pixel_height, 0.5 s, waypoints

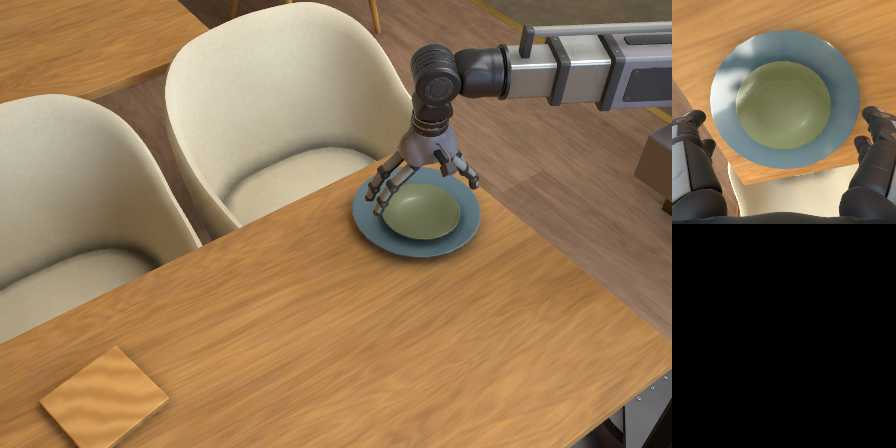R 147 906 947, 0 100 1, -93 0 -36, 126, tips 19 -90 136, 18 90 136, -18 90 136, -18 -90 137. Camera 972, 0 72 69, 100 0 0

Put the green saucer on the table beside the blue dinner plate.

R419210023500500500500t500500500i500500500m500500500r500500500
